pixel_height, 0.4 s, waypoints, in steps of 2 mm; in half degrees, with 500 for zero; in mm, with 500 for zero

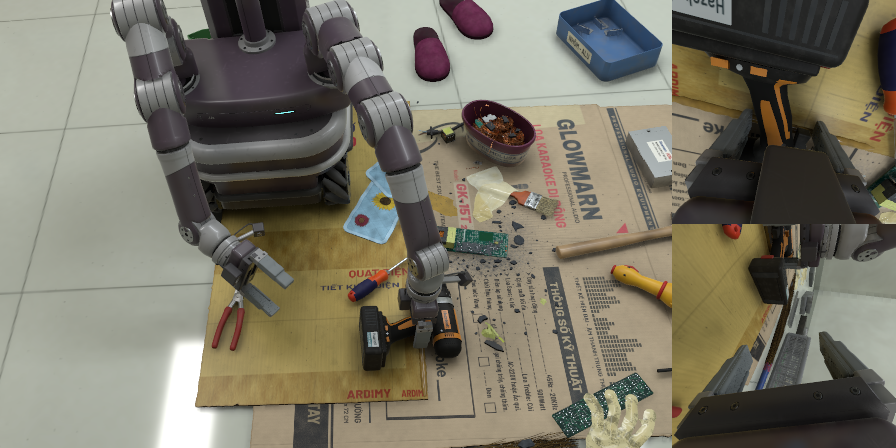R -224 1187 793, 74 31 -60, 41 -91 3, 94. L 56 1308 785, -10 100 -1, -9 0 100, 87. Camera 1335, -7 77 63, 100 9 0

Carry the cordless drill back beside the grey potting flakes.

R277294074500500500500 L412321022490483485500
